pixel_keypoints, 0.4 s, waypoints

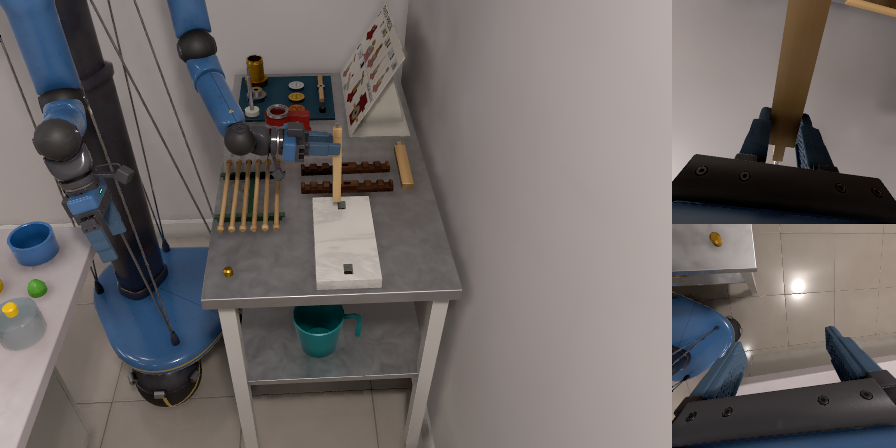R -441 34 1124, 24 82 52, 16 49 -86, 94. L -3 -190 1359, 99 3 11, -6 -66 74, 31. Base. Camera 989, 1 -74 -67

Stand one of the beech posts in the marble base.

R250447500 L452380505501381497502388514 B500500500
